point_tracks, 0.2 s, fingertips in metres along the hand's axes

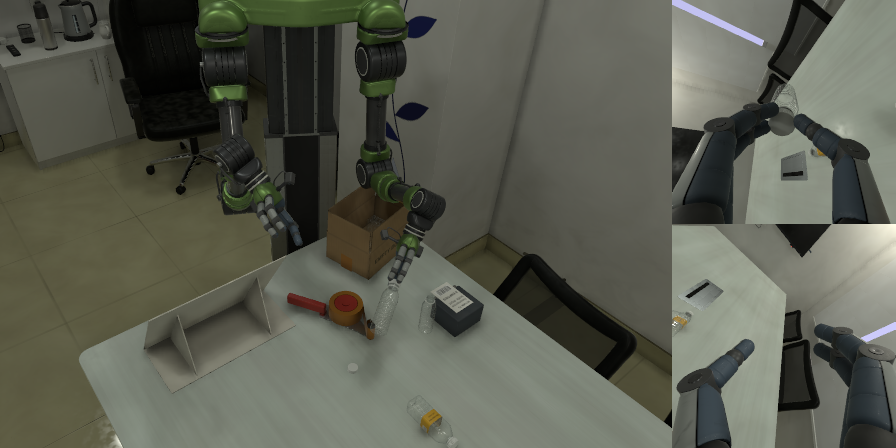R -109 23 1294, 44 74 -51, -46 -30 -83, 66, tips 0 -42 146, 12 41 147, -12 41 146. L 153 148 1519, -39 74 -55, -20 52 83, 19, tips 0 19 145, 12 -14 146, -12 -21 146. Base. Camera 2131, 2 -78 -62
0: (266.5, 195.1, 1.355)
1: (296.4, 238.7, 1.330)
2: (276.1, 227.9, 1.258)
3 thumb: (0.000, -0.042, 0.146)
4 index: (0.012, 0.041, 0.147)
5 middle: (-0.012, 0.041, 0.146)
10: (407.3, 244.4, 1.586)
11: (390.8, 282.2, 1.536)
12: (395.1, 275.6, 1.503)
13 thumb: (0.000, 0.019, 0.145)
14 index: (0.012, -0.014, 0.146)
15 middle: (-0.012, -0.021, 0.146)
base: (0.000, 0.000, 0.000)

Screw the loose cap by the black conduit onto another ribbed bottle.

0: (289.0, 197.3, 1.346)
1: (321.5, 241.0, 1.345)
2: (295.2, 244.4, 1.281)
10: (388.8, 237.9, 1.583)
11: (379.7, 273.8, 1.511)
12: (385.4, 269.8, 1.495)
13 thumb: (0.000, 0.007, 0.140)
14 index: (0.012, -0.008, 0.144)
15 middle: (-0.012, -0.007, 0.141)
